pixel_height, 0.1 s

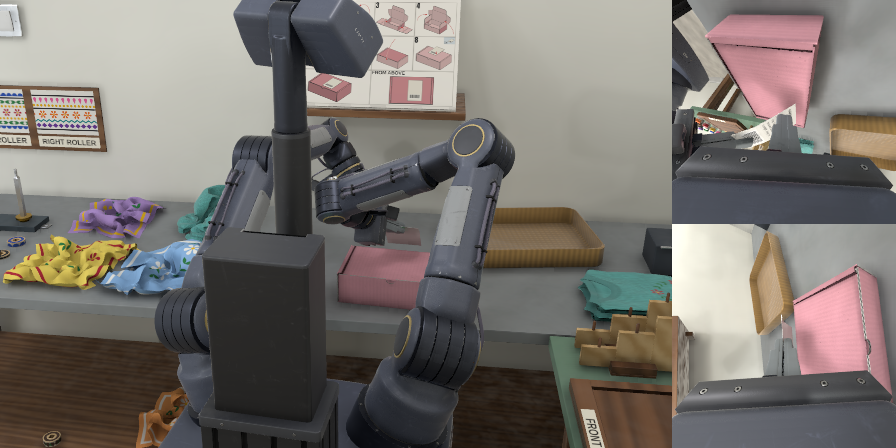R 128 635 1475, 62 50 60, -12 82 -56, 0. L 90 656 1557, 49 77 -40, 38 22 90, 0. Base. Camera 801, 0 39 92, 100 1 0

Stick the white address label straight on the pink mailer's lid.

R397226166500500500499 L377221145500500500500 B500500500
